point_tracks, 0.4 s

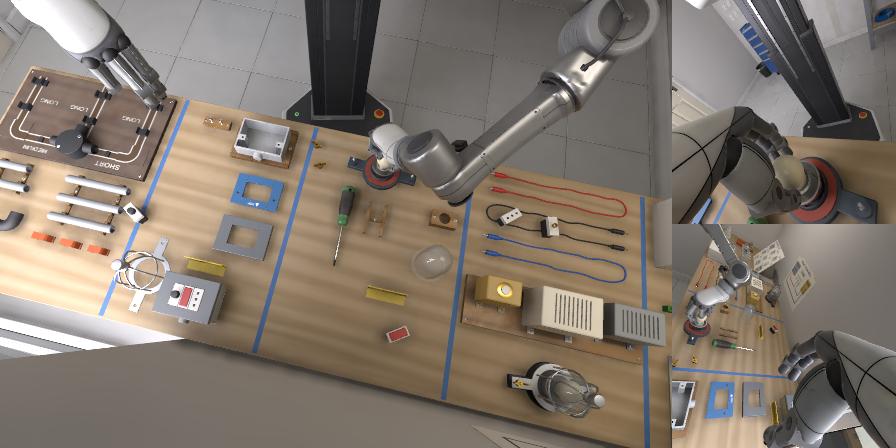R -296 -216 508, -2 28 96, 72 67 -18, 68, tips 12 9 134, 26 92 135, 7 93 136, -11 44 71. L 121 -158 817, -2 27 96, 49 84 -23, 40, tips 14 -22 134, 26 -78 136, 7 -78 135, -11 -43 69. Base. Camera 1675, 2 -27 -96
0: (77.7, 5.4, 0.393)
1: (116.6, 59.8, 0.516)
2: (153.1, 95.1, 0.500)
3: (0.012, 0.009, 0.134)
4: (0.026, 0.092, 0.135)
5: (0.007, 0.093, 0.136)
6: (-0.011, 0.044, 0.071)
10: (395.2, 129.5, 0.701)
11: (392.6, 166.5, 0.810)
12: (379.4, 146.4, 0.824)
13: (0.014, -0.022, 0.134)
14: (0.026, -0.078, 0.136)
15: (0.007, -0.078, 0.135)
16: (-0.011, -0.043, 0.069)
base: (0.000, 0.000, 0.000)

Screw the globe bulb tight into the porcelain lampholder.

0: (77.6, 5.5, 0.393)
1: (116.4, 59.8, 0.516)
2: (153.1, 95.3, 0.500)
3: (0.012, 0.008, 0.134)
4: (0.026, 0.093, 0.135)
6: (-0.011, 0.043, 0.071)
10: (395.0, 129.4, 0.702)
11: (386.6, 164.9, 0.811)
12: (384.9, 147.7, 0.823)
13: (0.014, -0.025, 0.134)
14: (0.026, -0.075, 0.135)
15: (0.007, -0.077, 0.135)
16: (-0.011, -0.044, 0.068)
